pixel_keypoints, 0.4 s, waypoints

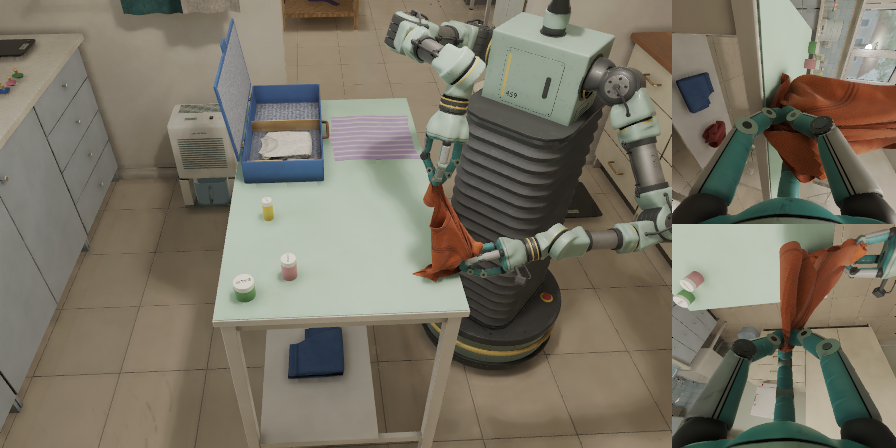R 225 -105 1211, -16 91 39, 80 35 -49, 1, tips 0 -5 147, 8 7 148, -7 6 149. L 329 104 1375, -96 24 14, -20 -26 -94, 1, tips 0 4 148, 3 -5 148, -13 8 149. Base. Camera 1855, -1 -75 -66

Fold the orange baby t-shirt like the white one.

R613348499587419508614433488t500532476i463476463m539476460 L683543502636555485636563523t500467474i465524461m549513456
